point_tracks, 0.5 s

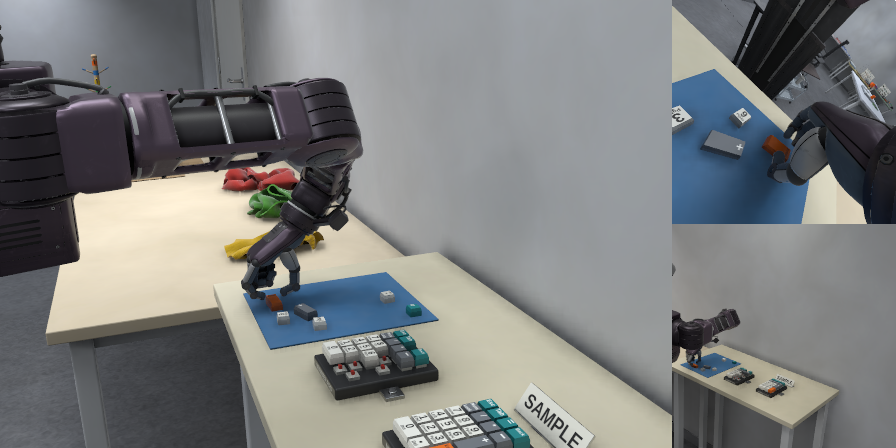R -97 114 1072, 4 96 28, -94 13 -32, 12, tips 15 22 90, 14 57 92, 6 37 62, -8 34 55, -18 33 50. Base. Camera 428, -4 -96 -29
0: (267.0, 222.7, 1.038)
1: (282.1, 295.5, 1.077)
2: (261.9, 299.0, 1.067)
3: (0.015, 0.022, 0.090)
4: (0.014, 0.057, 0.092)
5: (0.006, 0.037, 0.062)
6: (-0.008, 0.034, 0.055)
7: (-0.018, 0.033, 0.050)
base: (0.000, 0.000, 0.000)

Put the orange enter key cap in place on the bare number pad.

0: (267.7, 230.3, 1.041)
1: (280.6, 303.0, 1.080)
2: (264.7, 305.8, 1.071)
3: (0.015, 0.026, 0.090)
4: (0.015, 0.052, 0.092)
5: (0.006, 0.037, 0.061)
7: (-0.018, 0.033, 0.049)
